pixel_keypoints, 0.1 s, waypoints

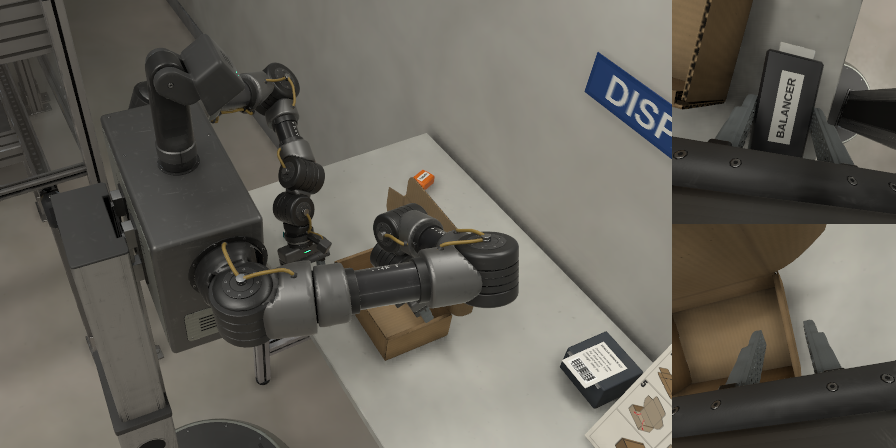R 181 178 1571, 33 52 79, 44 65 -62, 43. L -58 152 1766, 19 90 40, -85 35 -40, 58. Base. Camera 2260, 4 -70 -71

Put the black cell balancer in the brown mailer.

R569584500 L465525498463600500487583497 B500500500
